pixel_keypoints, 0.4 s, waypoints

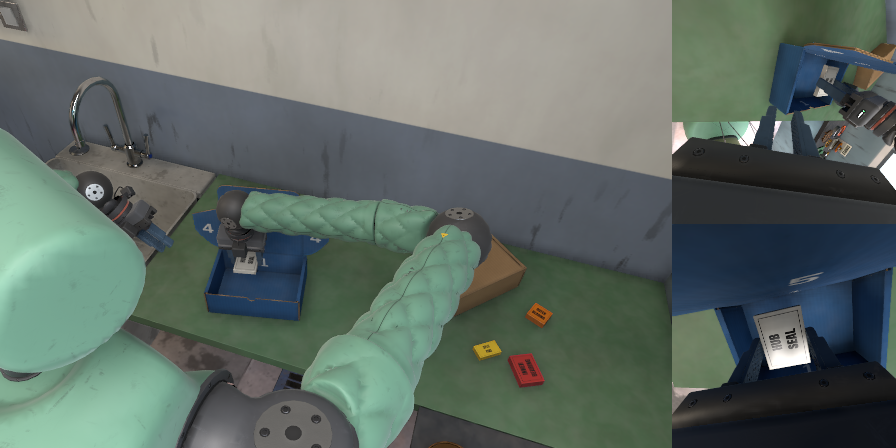R -229 91 1322, -2 59 81, 100 8 -3, 57. L -424 50 1268, 61 60 51, 79 -39 -47, 22. Base. Camera 1111, 4 -72 -70

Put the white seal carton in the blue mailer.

R399535550392570546417573546 L289484500 B500500500
